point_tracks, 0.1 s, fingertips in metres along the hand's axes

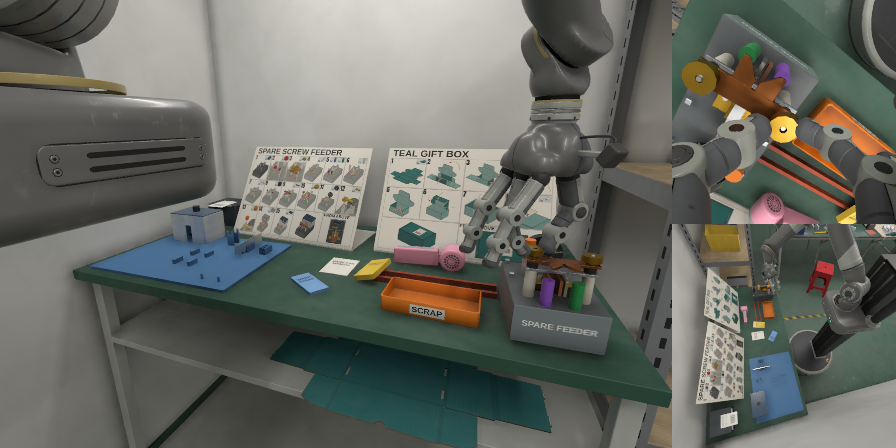R 304 28 528, 2 96 28, -98 7 -19, 19, tips 0 -23 176, 30 95 176, 0 19 178, -30 94 177. Base. Camera 1130, -1 -96 -27
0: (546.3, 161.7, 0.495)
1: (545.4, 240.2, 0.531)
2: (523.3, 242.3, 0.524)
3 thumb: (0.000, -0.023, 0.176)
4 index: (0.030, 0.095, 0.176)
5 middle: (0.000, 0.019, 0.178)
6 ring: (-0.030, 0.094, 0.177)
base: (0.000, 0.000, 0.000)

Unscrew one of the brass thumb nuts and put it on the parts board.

0: (545.6, 161.9, 0.495)
1: (546.1, 240.8, 0.529)
2: (521.3, 242.0, 0.526)
3 thumb: (0.000, -0.024, 0.176)
4 index: (0.030, 0.096, 0.176)
5 middle: (0.000, 0.021, 0.178)
6 ring: (-0.030, 0.095, 0.176)
